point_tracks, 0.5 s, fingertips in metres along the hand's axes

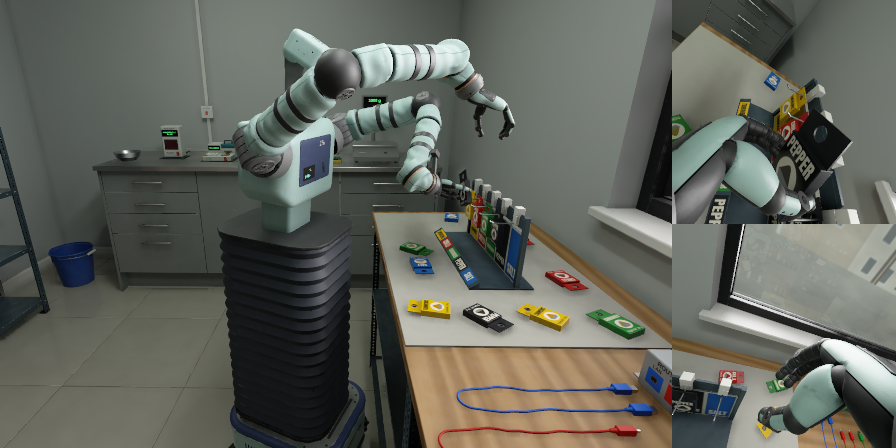R 375 -219 955, 17 79 59, 90 12 -41, 34, tips 12 16 104, 18 63 105, 3 63 105. L 381 -95 1191, 98 19 2, 5 -17 -98, 51, tips 12 -6 104, 17 -69 105, 4 -70 105. Base. Camera 538, 0 -94 -33
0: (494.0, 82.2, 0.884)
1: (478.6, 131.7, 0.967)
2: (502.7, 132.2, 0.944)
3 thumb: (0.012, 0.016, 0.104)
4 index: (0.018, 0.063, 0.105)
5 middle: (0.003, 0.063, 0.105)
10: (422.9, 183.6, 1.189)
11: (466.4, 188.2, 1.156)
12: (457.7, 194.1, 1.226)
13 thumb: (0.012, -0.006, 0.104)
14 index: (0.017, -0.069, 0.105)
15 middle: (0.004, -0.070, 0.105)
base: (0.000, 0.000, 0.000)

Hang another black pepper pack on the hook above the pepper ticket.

0: (493.8, 82.5, 0.884)
1: (478.4, 131.9, 0.967)
2: (502.5, 132.4, 0.944)
4 index: (0.018, 0.062, 0.105)
10: (423.4, 206.9, 1.181)
11: (465.0, 217.8, 1.159)
12: (459.1, 214.6, 1.214)
13 thumb: (0.014, -0.019, 0.103)
14 index: (0.018, -0.061, 0.104)
15 middle: (0.004, -0.066, 0.104)
